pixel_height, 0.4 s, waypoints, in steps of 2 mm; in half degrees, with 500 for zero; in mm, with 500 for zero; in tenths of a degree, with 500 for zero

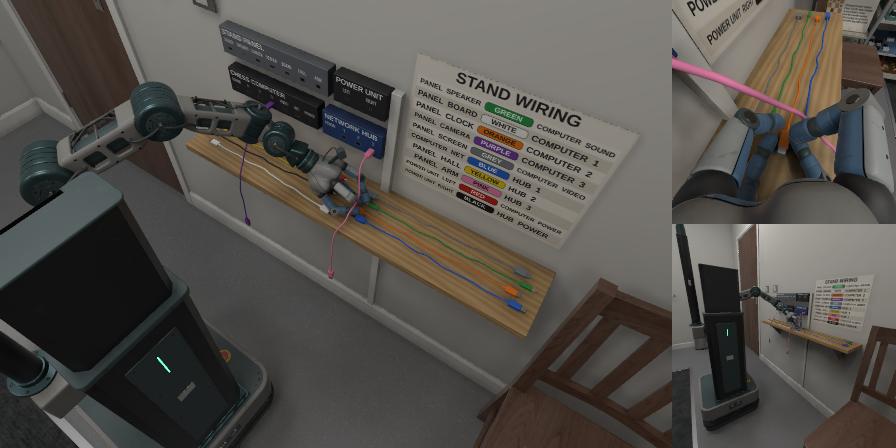R 64 888 747, 77 57 -28, -62 58 -53, 18, tips 0 -13 158, 21 0 124, 0 24 157, -26 0 158. Base. Camera 1693, 0 80 61, 100 0 0

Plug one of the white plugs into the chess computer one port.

R360202402500500500516t500500500i500500500m500516505r500500500 B500500500
